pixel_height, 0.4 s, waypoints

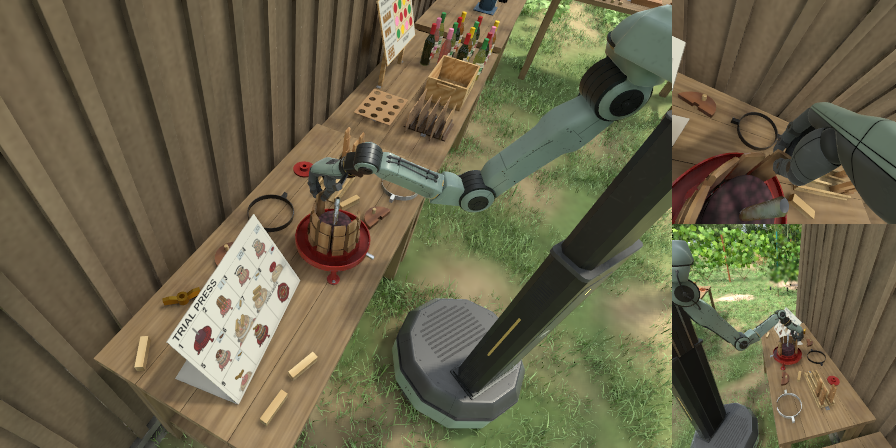R 31 933 930, -5 100 2, -72 -5 69, 5, tips 20 45 148, 31 68 150, 8 68 149, -14 51 67. Base. Camera 1158, 6 75 65, 100 -8 0

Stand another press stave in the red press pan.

R320195216501502499495t502521492i498489496m499491496r500499501 B500500500
